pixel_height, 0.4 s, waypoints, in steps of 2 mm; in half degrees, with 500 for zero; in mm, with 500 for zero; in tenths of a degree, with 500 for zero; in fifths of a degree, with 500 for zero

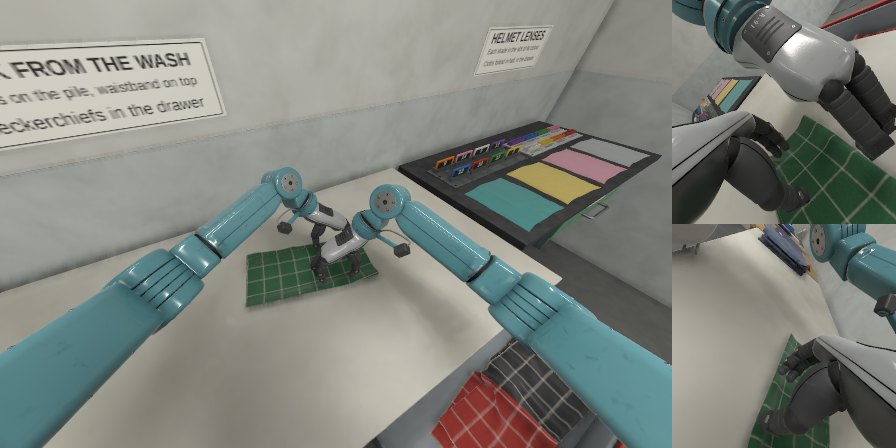R 5 466 332, -1 100 -1, -99 -1 -17, 54, tips 15 12 124, 21 81 125, 4 81 125. L -11 465 426, 0 100 0, -99 0 -16, 54, tips 15 -13 124, 21 -82 125, 4 -82 125. Base. Head 0 42. Camera 1363, 0 67 74, 100 0 0

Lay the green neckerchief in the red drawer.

R313268438501487500503t501499500i500501500m500501500 L305242438501486500503t500502500i500500500m500499500 B500500500 E500501
